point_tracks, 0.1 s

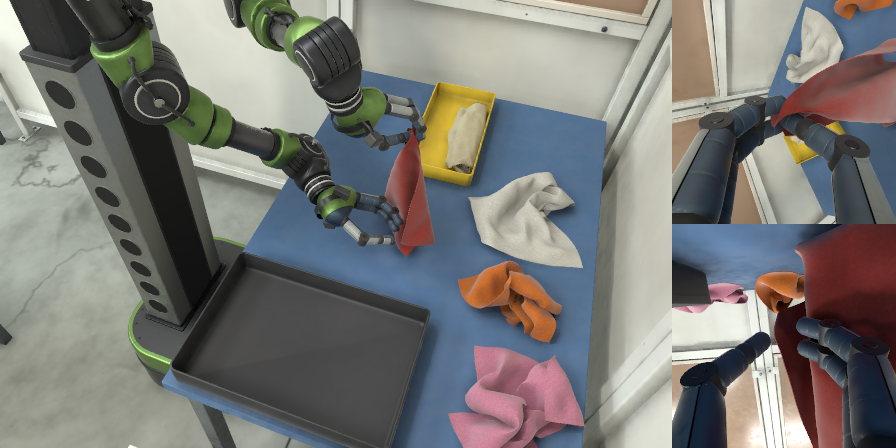R 106 13 1046, 90 44 -2, 36 -70 61, 24, tips 0 -21 145, 12 20 146, -12 20 146. L 134 -156 923, 83 21 53, -53 60 60, 0, tips 0 4 142, 12 -6 145, -12 -6 145. Base. Camera 892, 0 -66 -75
0: (334.1, 202.4, 1.048)
1: (386.0, 237.6, 1.032)
2: (392.7, 221.6, 1.059)
3: (0.000, -0.021, 0.145)
4: (0.012, 0.020, 0.146)
5: (-0.012, 0.020, 0.146)
10: (356.6, 110.0, 0.860)
11: (409.2, 136.2, 0.929)
12: (416.4, 128.0, 0.917)
13: (0.000, 0.004, 0.142)
14: (0.012, -0.006, 0.145)
15: (-0.012, -0.006, 0.145)
base: (0.000, 0.000, 0.000)

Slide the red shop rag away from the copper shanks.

0: (337.8, 204.0, 1.048)
1: (389.7, 239.4, 1.033)
2: (396.3, 223.4, 1.060)
3: (0.000, -0.021, 0.146)
10: (356.5, 110.0, 0.860)
11: (409.1, 136.1, 0.929)
12: (416.3, 127.9, 0.917)
13: (0.000, -0.009, 0.135)
14: (0.012, 0.007, 0.139)
15: (-0.012, 0.008, 0.138)
